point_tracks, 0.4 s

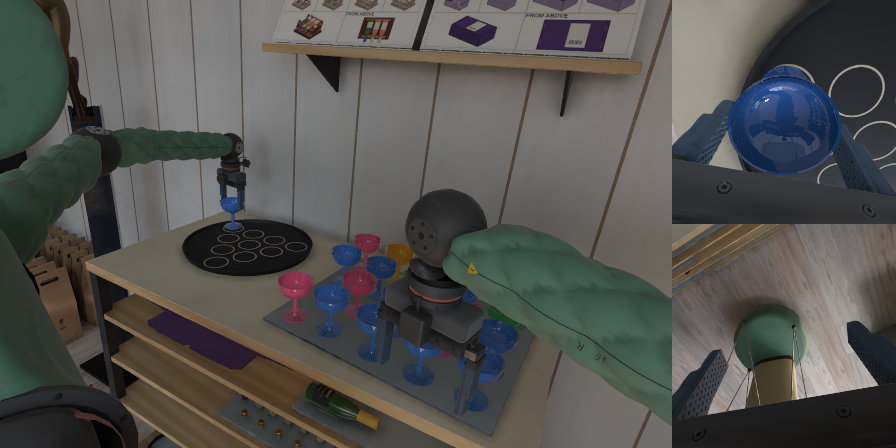R 109 198 541, -6 93 36, 72 29 -63, 110. L -376 -76 1512, -6 93 37, 76 29 -59, 88. Base. Camera 611, 6 -93 -37
0: (432.8, 295.8, 0.497)
1: (379.9, 351.5, 0.582)
2: (465.2, 404.4, 0.500)
10: (230.1, 169.8, 1.468)
11: (240.4, 205.9, 1.480)
12: (222.3, 198.3, 1.544)
base: (0.000, 0.000, 0.000)

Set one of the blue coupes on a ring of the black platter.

0: (432.9, 295.9, 0.497)
1: (379.9, 351.6, 0.582)
2: (465.2, 404.6, 0.500)
10: (230.0, 171.9, 1.470)
11: (240.0, 207.8, 1.484)
12: (222.5, 200.4, 1.545)
